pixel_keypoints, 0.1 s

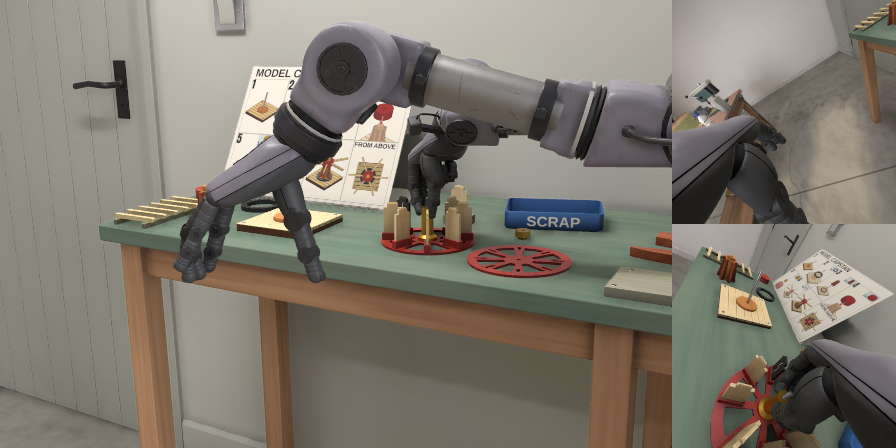R 146 -26 1316, 2 97 24, -33 -22 92, 11, tips 14 33 124, 22 59 125, 5 60 125, -12 43 56, -28 40 51. L -77 43 805, 3 97 25, 96 4 -27, 96, tips 15 12 123, 26 -105 124, 5 -106 125, -16 -106 122, -40 -102 103. Base. Camera 1190, -3 -97 -25

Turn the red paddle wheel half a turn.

R588364500589477504589473497t504519494i499492497m500492497r500500500l500499500 L415383500478568500368558500t500500500
